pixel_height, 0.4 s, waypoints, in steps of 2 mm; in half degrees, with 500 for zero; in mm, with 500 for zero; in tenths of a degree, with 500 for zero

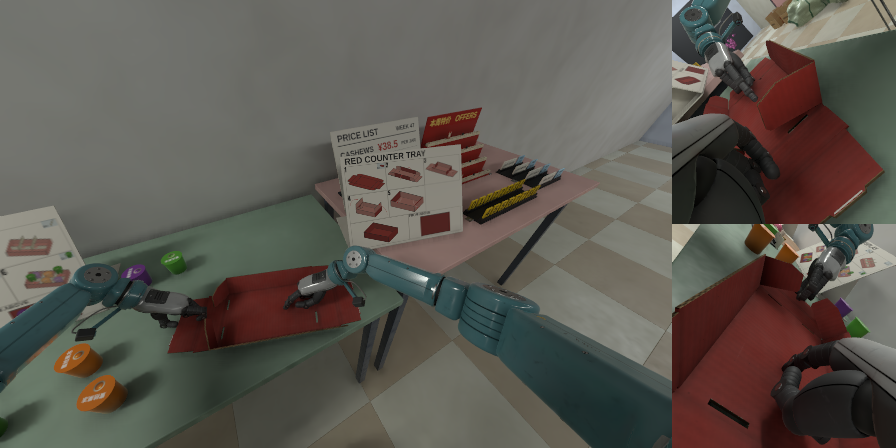R -78 590 350, -19 98 -1, -98 -19 -1, 0, tips 33 78 94, 29 110 121, 5 40 64. L -385 579 290, 12 99 2, -98 12 -18, 32, tips 16 -13 108, 16 -77 108, 6 -44 74. Base. Camera 1387, 0 64 77, 100 0 0

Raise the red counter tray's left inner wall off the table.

R311309386500500488500t501501500i496468505m500500500 L191308429500500499494t500494497i500500500m500500499 B500500499
